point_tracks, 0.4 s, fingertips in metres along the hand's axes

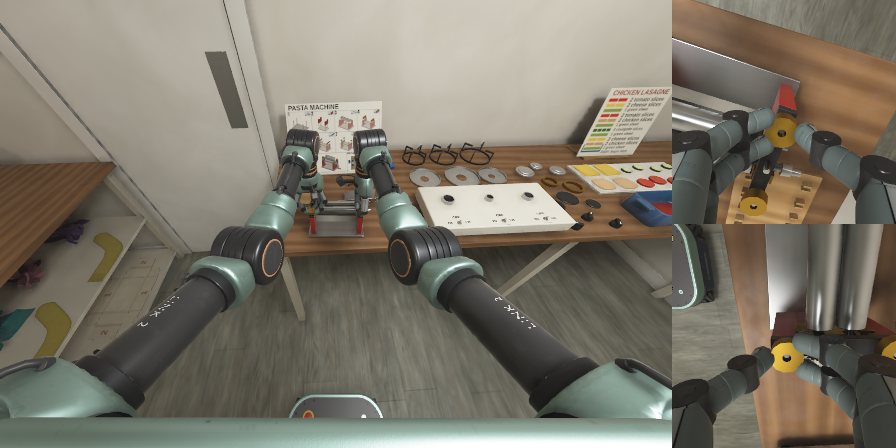R 83 -48 755, 0 66 76, -4 -76 65, 14, tips 0 -16 145, 12 15 146, -12 16 146. L -82 -49 756, 0 65 76, -96 21 -18, 14, tips 0 16 145, 12 -15 146, -12 -15 146. Base. Head 0 49. Camera 671, 0 -65 -76
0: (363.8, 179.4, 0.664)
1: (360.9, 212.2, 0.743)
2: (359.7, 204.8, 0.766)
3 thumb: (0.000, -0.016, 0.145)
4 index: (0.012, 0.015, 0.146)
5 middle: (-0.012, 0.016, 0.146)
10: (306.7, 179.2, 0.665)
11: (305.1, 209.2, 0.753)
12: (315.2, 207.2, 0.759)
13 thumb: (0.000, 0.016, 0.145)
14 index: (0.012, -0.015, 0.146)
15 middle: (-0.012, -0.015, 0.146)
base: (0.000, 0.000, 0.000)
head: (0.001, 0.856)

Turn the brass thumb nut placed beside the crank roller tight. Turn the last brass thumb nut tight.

0: (363.2, 179.1, 0.664)
1: (357.6, 209.4, 0.751)
2: (362.2, 206.7, 0.759)
3 thumb: (0.000, 0.004, 0.136)
4 index: (0.012, 0.000, 0.140)
5 middle: (-0.012, 0.002, 0.140)
10: (307.0, 178.6, 0.665)
11: (307.9, 206.2, 0.760)
12: (312.4, 209.0, 0.752)
13 thumb: (0.000, -0.003, 0.136)
14 index: (0.012, -0.001, 0.141)
15 middle: (-0.012, 0.001, 0.140)
head: (0.002, 0.855)
